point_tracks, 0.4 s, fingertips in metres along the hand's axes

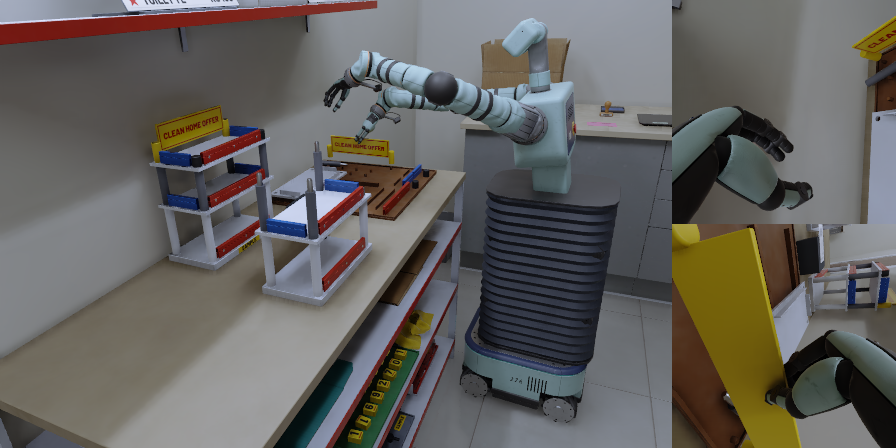R 93 -330 1999, -48 67 57, -43 39 -82, 0, tips 13 34 104, 18 44 105, 4 45 105. L -13 -397 1706, -45 84 31, 46 52 -72, 34, tips 12 -16 104, 17 -63 105, 4 -63 105. Base. Camera 1507, -5 -91 -40
0: (374.5, 115.5, 1.932)
1: (359.5, 138.8, 2.008)
2: (357.5, 140.1, 1.991)
3 thumb: (0.013, 0.034, 0.104)
4 index: (0.018, 0.044, 0.105)
5 middle: (0.004, 0.045, 0.105)
10: (347.4, 72.2, 1.669)
11: (334.8, 108.1, 1.687)
12: (327.4, 102.5, 1.726)
13 thumb: (0.012, -0.016, 0.104)
14 index: (0.017, -0.063, 0.105)
15 middle: (0.004, -0.063, 0.105)
base: (0.000, 0.000, 0.000)

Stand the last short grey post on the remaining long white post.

0: (390.7, 110.1, 1.900)
1: (374.8, 134.1, 1.976)
2: (372.9, 135.3, 1.959)
3 thumb: (0.020, 0.075, 0.074)
4 index: (0.015, 0.016, 0.086)
5 middle: (0.005, 0.029, 0.096)
10: (350.6, 89.3, 1.757)
11: (334.7, 121.6, 1.773)
12: (330.2, 116.0, 1.817)
13 thumb: (0.013, -0.016, 0.105)
15 middle: (0.004, -0.062, 0.105)
